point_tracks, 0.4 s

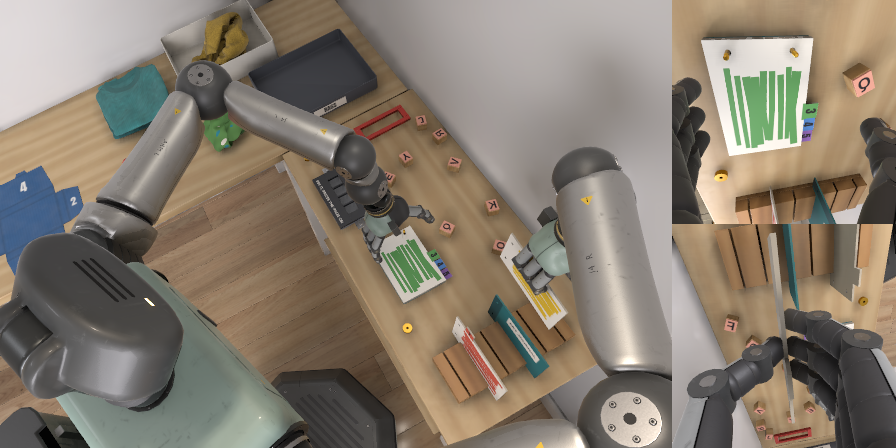R 345 83 836, 3 47 88, -92 36 -16, 0, tips 0 -7 144, 23 7 146, 0 8 146, -23 8 146. L 143 23 1093, 38 41 83, 85 -51 -13, 123, tips 0 71 145, 23 -69 147, 0 -70 147, -23 -69 147. Base. Camera 1892, -15 -45 -88
0: (566.2, 240.9, 0.730)
1: (544.1, 270.0, 0.838)
2: (534.0, 274.4, 0.834)
3: (0.000, -0.007, 0.144)
4: (0.023, 0.007, 0.146)
5: (0.000, 0.008, 0.146)
6: (-0.023, 0.008, 0.146)
10: (383.8, 209.9, 0.993)
11: (428.2, 217.0, 1.083)
12: (371.7, 249.6, 1.102)
13: (0.000, 0.071, 0.145)
14: (0.023, -0.069, 0.147)
15: (0.000, -0.070, 0.147)
16: (-0.023, -0.069, 0.147)
base: (0.000, 0.000, 0.000)

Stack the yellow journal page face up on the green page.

0: (555.6, 239.3, 0.752)
1: (518.5, 266.6, 0.860)
2: (508.6, 268.1, 0.854)
3: (0.000, 0.016, 0.130)
4: (0.023, -0.007, 0.140)
5: (0.000, -0.005, 0.140)
6: (-0.023, -0.005, 0.140)
10: (380.9, 209.0, 0.954)
11: (439.9, 215.5, 1.013)
12: (381.4, 245.9, 1.071)
13: (0.000, 0.072, 0.145)
15: (0.000, -0.069, 0.147)
16: (-0.023, -0.070, 0.147)
